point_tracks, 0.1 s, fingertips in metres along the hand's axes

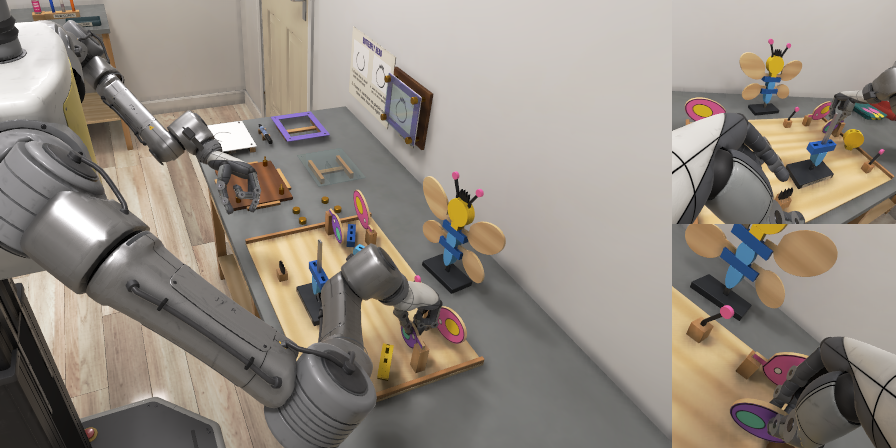R 160 213 1079, 3 81 58, 92 -24 30, 1, tips 17 42 134, 26 60 136, 7 59 135, -11 43 68. L -222 -40 1227, 11 97 -21, -98 8 -17, 20, tips 14 -25 134, 17 -76 135, 7 -47 80, -11 -43 71. Base. Camera 901, 4 -80 -60
0: (416.1, 282.8, 1.009)
1: (408.0, 328.0, 1.076)
2: (416.8, 324.9, 1.082)
3 thumb: (0.017, 0.042, 0.134)
4 index: (0.026, 0.060, 0.136)
5 middle: (0.007, 0.059, 0.135)
6 ring: (-0.011, 0.043, 0.068)
10: (236.4, 157.6, 1.252)
11: (231.4, 206.6, 1.223)
12: (248.9, 205.4, 1.230)
13 thumb: (0.014, -0.025, 0.134)
14 index: (0.017, -0.076, 0.135)
15 middle: (0.007, -0.047, 0.080)
16 ring: (-0.011, -0.043, 0.071)
base: (0.000, 0.000, 0.000)

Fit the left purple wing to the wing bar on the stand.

0: (415.5, 280.4, 1.010)
1: (408.3, 326.6, 1.074)
2: (416.8, 323.6, 1.081)
3 thumb: (0.019, 0.063, 0.126)
4 index: (0.023, 0.049, 0.132)
5 middle: (0.006, 0.051, 0.131)
6 ring: (-0.011, 0.043, 0.066)
10: (236.5, 157.6, 1.252)
11: (231.6, 206.6, 1.224)
12: (249.0, 205.4, 1.231)
15 middle: (0.007, -0.048, 0.080)
